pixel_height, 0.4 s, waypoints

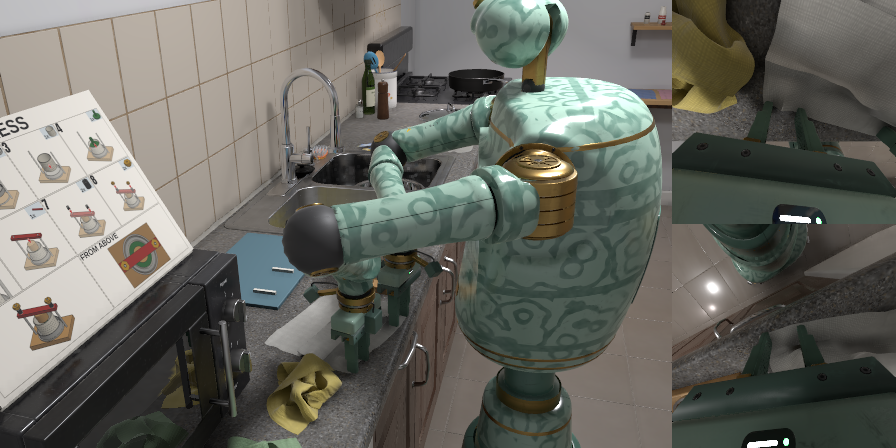R 106 711 1176, -2 100 -2, -50 -3 -86, 37. L 15 712 1021, 0 100 2, 50 -2 87, 32. Base. Camera 726, -1 39 92, 100 4 0

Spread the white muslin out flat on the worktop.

R400313014500500500510 L355361013500500500509 B500500500
